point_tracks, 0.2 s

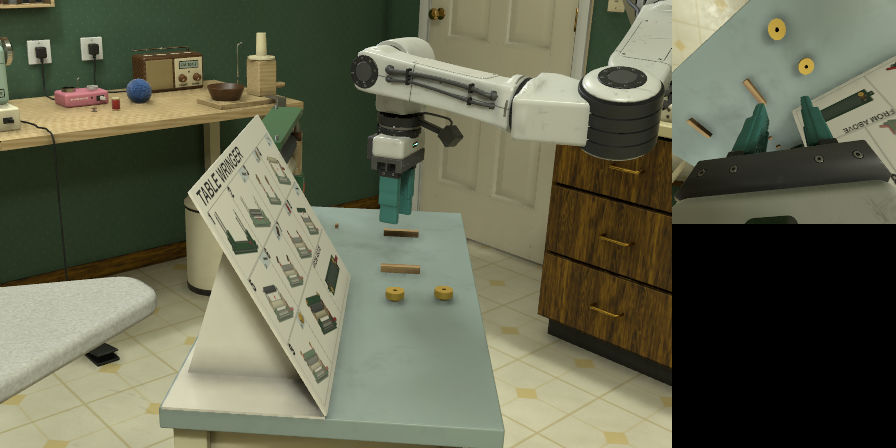R 92 -21 1276, -3 95 32, -45 28 -85, 43. Base. Camera 517, 2 -95 -32
0: (398.8, 133.2, 1.237)
1: (402.5, 204.2, 1.303)
2: (386.9, 215.0, 1.250)
base: (0.000, 0.000, 0.000)

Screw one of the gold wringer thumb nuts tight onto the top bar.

0: (402.8, 165.4, 1.222)
1: (403.3, 235.1, 1.289)
2: (393.8, 248.4, 1.232)
